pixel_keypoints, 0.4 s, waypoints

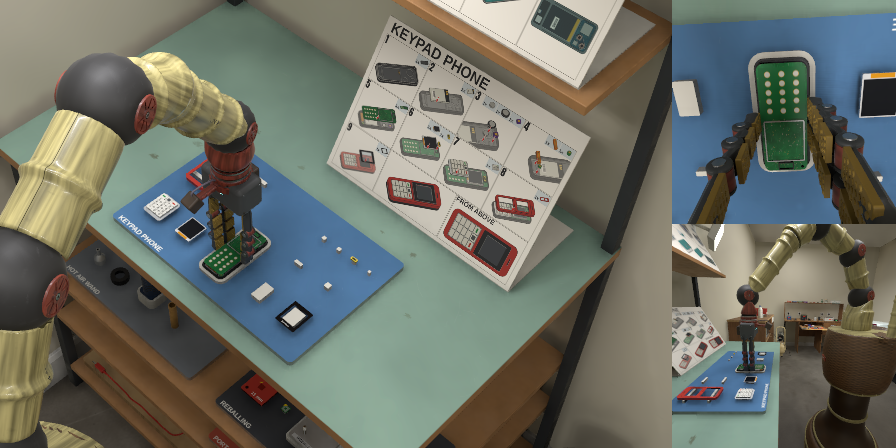R -170 33 1879, -4 65 76, -72 -54 43, 43. Camera 1502, 3 -65 -76

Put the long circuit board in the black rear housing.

R396458500415547499383510502
